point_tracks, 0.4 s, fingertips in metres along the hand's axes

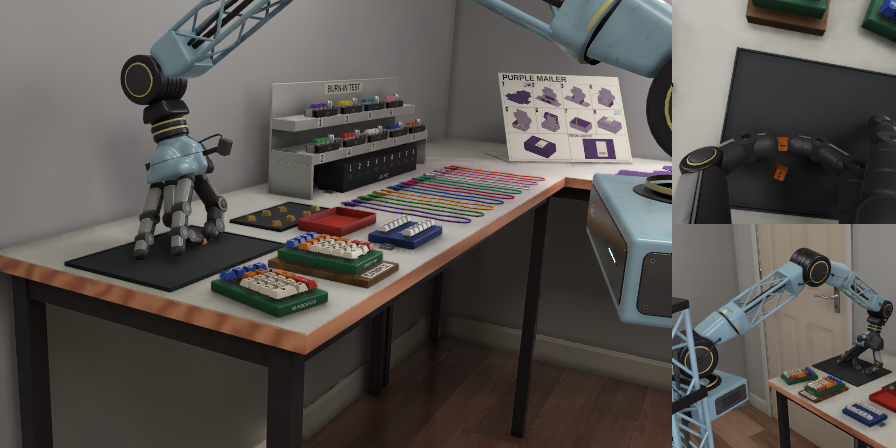R -221 28 1247, 28 96 5, -39 17 -90, 11, tips 0 -19 157, 30 113 167, 0 15 160, -30 125 157. Camera 340, 4 -97 -24
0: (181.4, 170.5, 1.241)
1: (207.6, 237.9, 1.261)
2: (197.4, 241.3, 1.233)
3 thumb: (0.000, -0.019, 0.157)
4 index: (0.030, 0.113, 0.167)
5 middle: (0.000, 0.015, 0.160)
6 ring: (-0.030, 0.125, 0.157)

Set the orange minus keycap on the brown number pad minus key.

0: (180.6, 165.7, 1.236)
1: (206.7, 233.3, 1.253)
2: (200.1, 235.8, 1.235)
3 thumb: (0.000, -0.018, 0.157)
4 index: (0.030, 0.112, 0.167)
5 middle: (0.000, 0.011, 0.158)
6 ring: (-0.030, 0.117, 0.163)
